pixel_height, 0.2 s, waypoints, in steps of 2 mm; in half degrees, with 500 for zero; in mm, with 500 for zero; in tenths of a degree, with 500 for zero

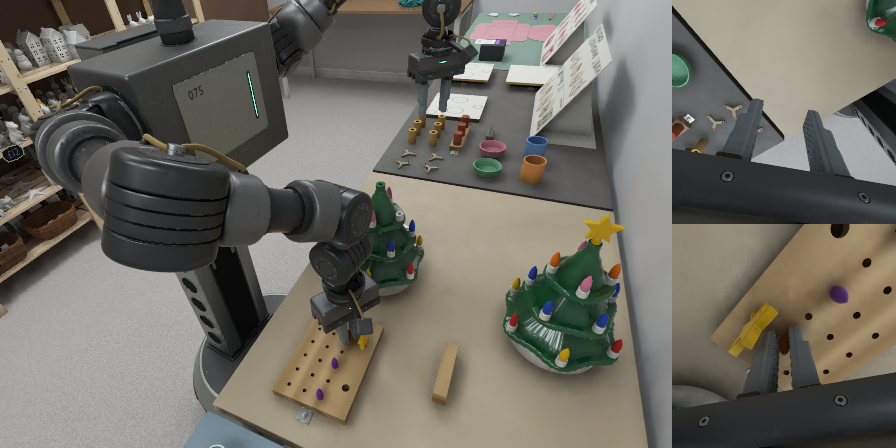R -23 606 419, 0 100 0, -85 0 -53, 12. L 191 361 836, 0 100 0, -95 0 -30, 40. Base. Camera 1460, -5 63 77, 100 8 0

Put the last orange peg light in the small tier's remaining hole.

R352311451500499500498 L432107549 B500500500
